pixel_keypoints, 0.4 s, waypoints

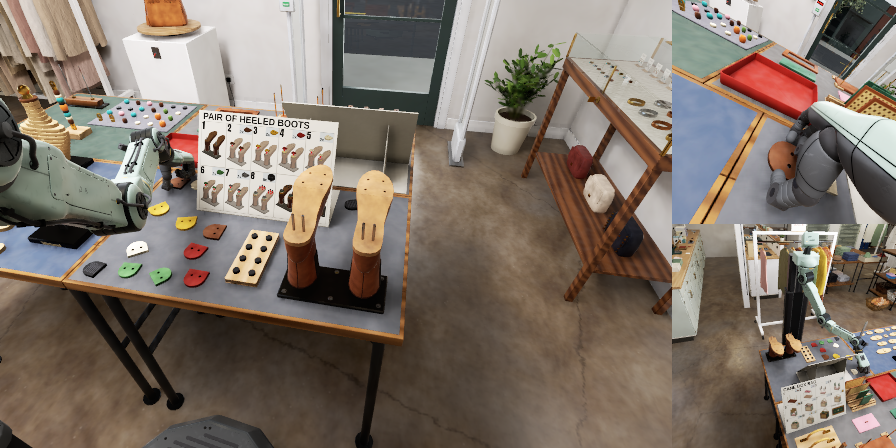R -544 -143 1252, -18 72 67, 27 -62 73, 33, tips 21 21 132, 21 92 134, 8 52 89, -13 48 80. Base. Camera 714, 1 -76 -65

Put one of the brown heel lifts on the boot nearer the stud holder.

R337392499338442502345431496t499503502i500496501m500500496r500500496 B500500500
